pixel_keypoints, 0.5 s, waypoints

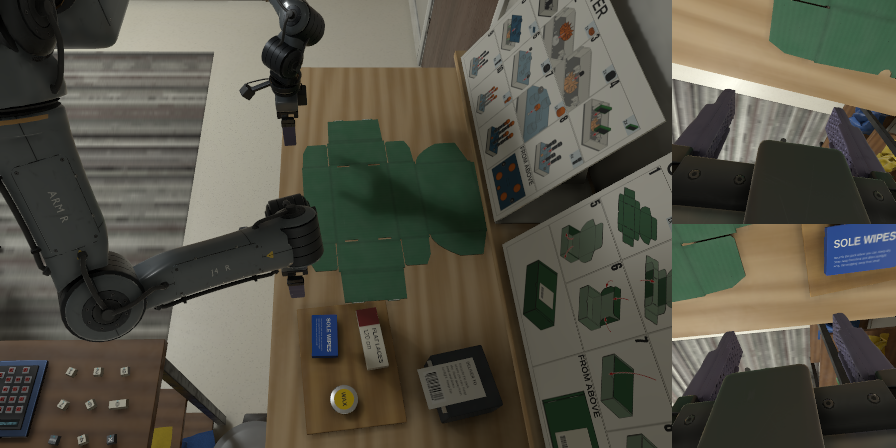R -82 94 1019, -1 51 86, 9 86 -50, 94. L -115 -245 1218, -1 51 86, 8 86 -50, 94. Base. Camera 1831, 1 -51 -86

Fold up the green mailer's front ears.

R456525500 L449297500 B523517500
